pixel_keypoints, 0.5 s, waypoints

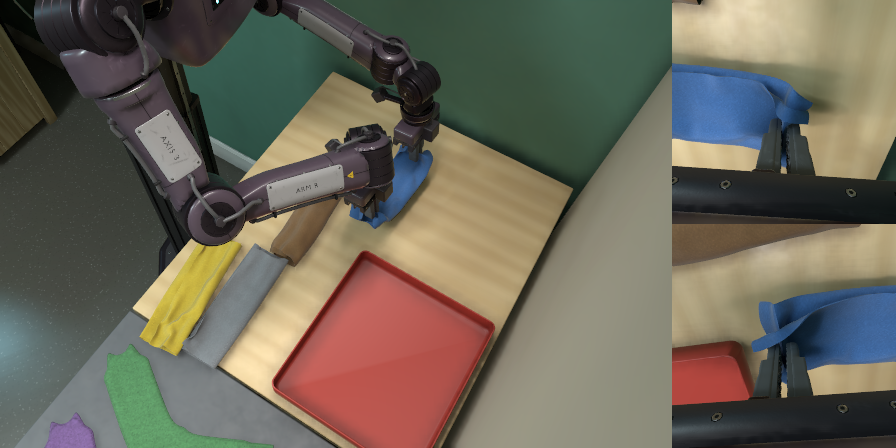R 74 -29 1240, 10 54 83, 58 -71 40, 5. L 175 -155 1314, 8 55 83, 58 -71 41, 5. Base. Camera 1957, 2 -48 -88

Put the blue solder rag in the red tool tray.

R533422494531483494539467496 L579334495583385496575398494 B500500500
